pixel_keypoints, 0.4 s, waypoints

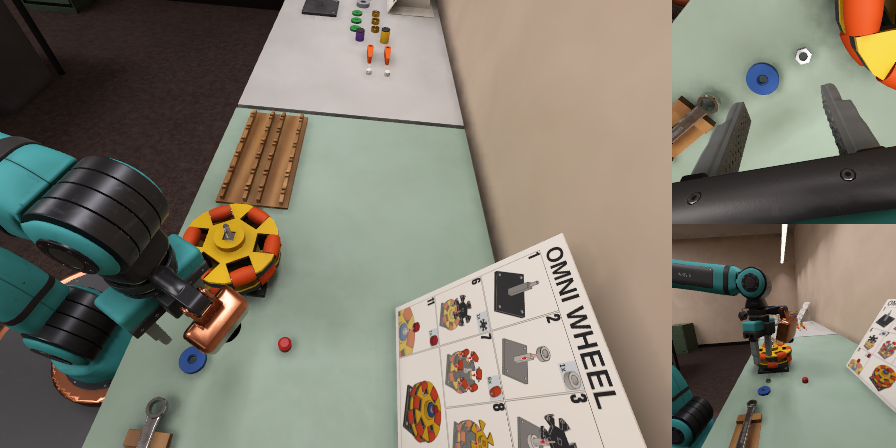R -217 128 479, -5 60 80, 53 -66 53, 60. Camera 581, 5 -60 -80

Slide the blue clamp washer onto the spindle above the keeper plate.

R317640572322712570372661547
